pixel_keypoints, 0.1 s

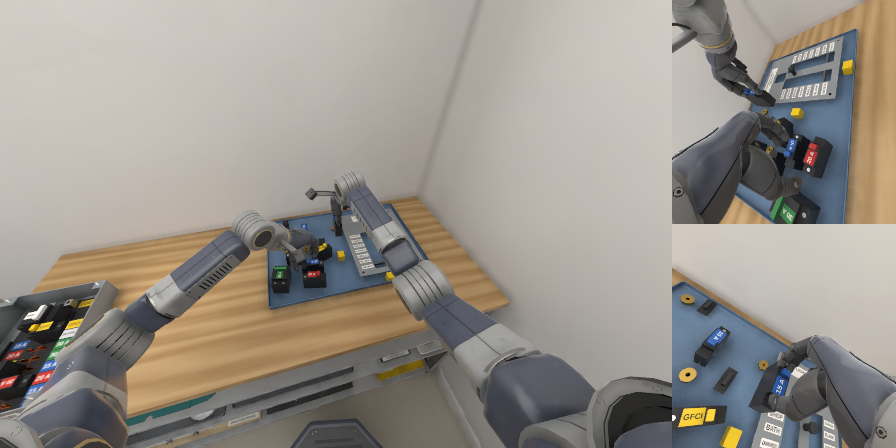R 4 -26 803, 0 73 69, -14 -68 72, 38, tips 15 21 124, 24 74 126, 6 74 125, -10 40 59, -21 39 53. L -93 108 669, 0 73 68, -59 55 -59, 53, tips 15 -13 124, 24 -80 125, 7 -81 126, -10 -41 66, -21 -39 59. Base. Head -3 43. Camera 673, 0 -73 -68

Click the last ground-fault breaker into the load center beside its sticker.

R508443446509494456506481445t501511498i500492499m500493499r500501498l500501498 L471495551465548548484527545t500501500i500500500r500500499l500500500 B500500500
